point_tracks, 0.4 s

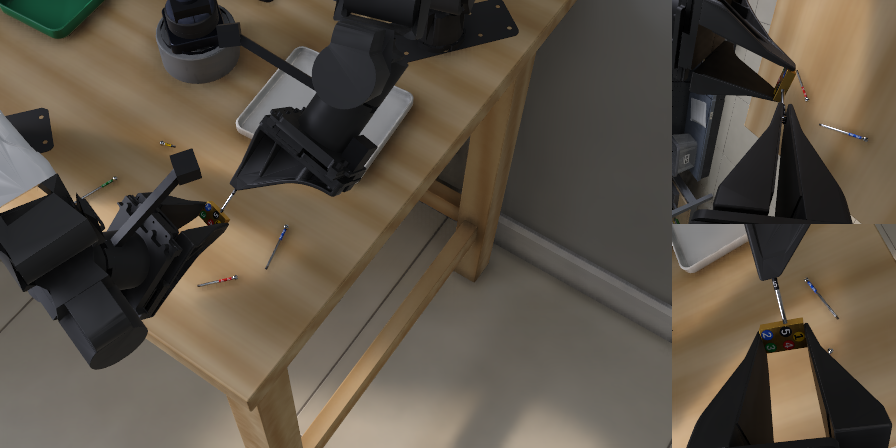R -131 -6 940, 52 -7 85, 67 66 -35, 30. L -96 -47 928, -56 75 35, 35 -17 92, 4. Camera 1676, -3 -53 -85
0: (124.8, 225.8, 0.838)
1: (193.1, 201.5, 0.949)
2: (223.1, 233.1, 0.931)
10: (304.8, 81.6, 0.886)
11: (245.7, 175.5, 0.939)
12: (235.2, 178.6, 0.917)

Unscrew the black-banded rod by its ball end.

0: (124.7, 225.8, 0.838)
1: (195.9, 204.7, 0.947)
2: (219.9, 229.8, 0.933)
10: (300.9, 81.5, 0.888)
11: (241.4, 168.9, 0.954)
12: (232.5, 185.6, 0.906)
